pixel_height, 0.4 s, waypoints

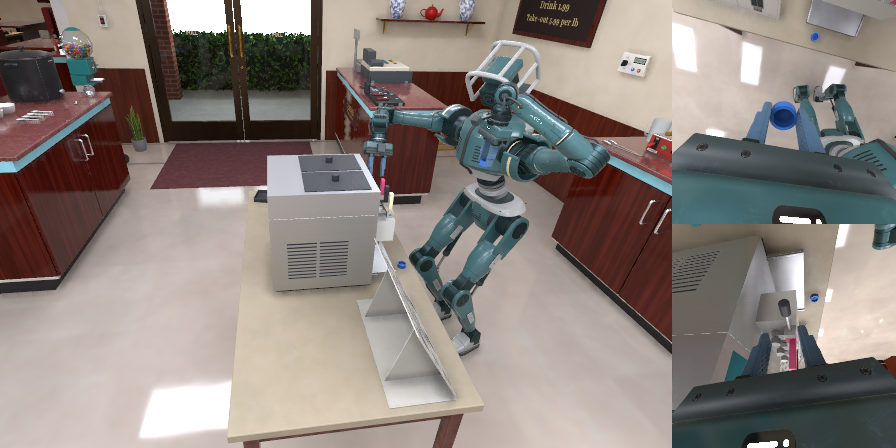R 185 627 1443, -4 86 -52, 97 16 18, 38. L 492 448 1153, -6 100 0, -15 -1 99, 34. Base. Camera 944, 2 52 86, 100 -3 0

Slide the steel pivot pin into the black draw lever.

R374173309499503496500 L485160496500500500467 B500500500
